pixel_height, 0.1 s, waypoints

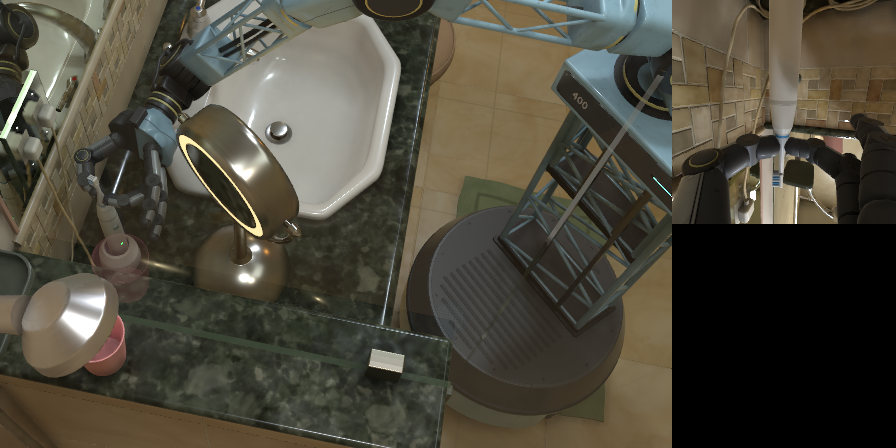R -282 1198 670, -44 12 -89, 89 -3 -45, 4, tips 0 -17 158, 30 95 176, 0 10 160, -30 95 176. Camera 1419, 7 88 47, 100 -8 0

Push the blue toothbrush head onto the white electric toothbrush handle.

R101199221500500500496t500505498i500500500m500492496r500500499
